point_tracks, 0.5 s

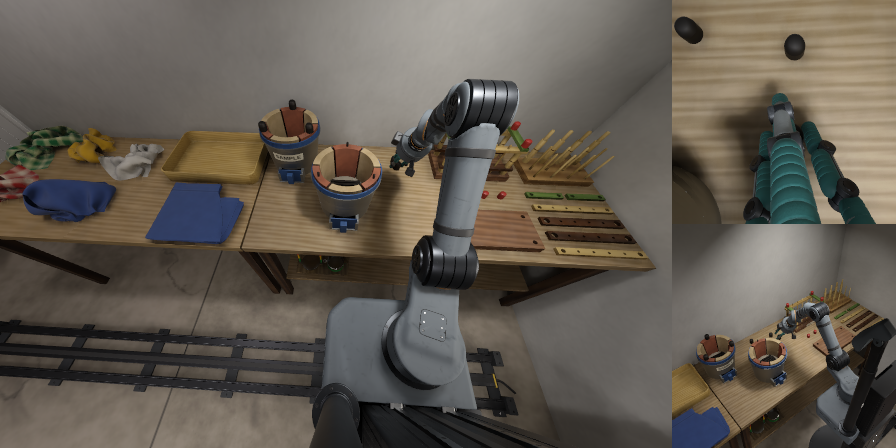R 247 -251 907, -6 5 100, 81 -58 8, 34. Base. Camera 726, 0 -54 -84
0: (407.3, 150.0, 0.787)
1: (390.6, 164.8, 0.905)
2: (401.2, 157.4, 0.909)
base: (0.000, 0.000, 0.000)

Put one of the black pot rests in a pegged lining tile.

0: (396.3, 125.4, 0.698)
1: (383.2, 142.9, 0.817)
2: (387.8, 139.7, 0.818)
